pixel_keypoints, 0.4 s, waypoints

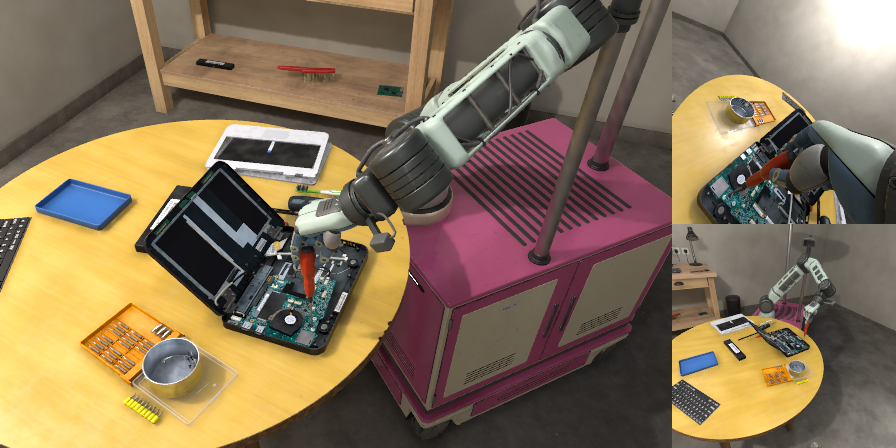R -33 51 824, -11 70 71, -98 -20 5, 2, tips 14 33 104, 16 62 108, 5 34 54, -8 32 49, -18 32 45. Camera 1523, 0 -75 -66

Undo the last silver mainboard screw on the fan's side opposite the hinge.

R487457510484548507473550500t501512496i500487498m501500501r500500500l500500500
